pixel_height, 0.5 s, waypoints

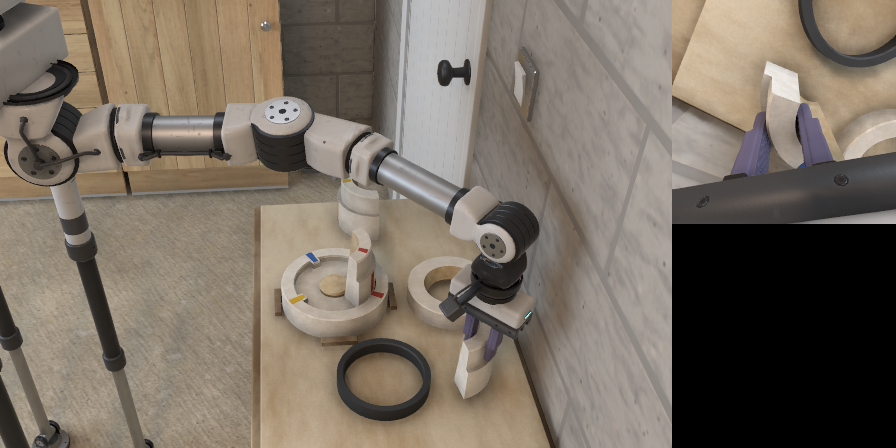R 211 861 791, -4 100 4, -78 -5 62, 25. Base. Camera 971, 0 62 78, 100 0 0

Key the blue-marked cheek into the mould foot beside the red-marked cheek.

R482330142500500500475
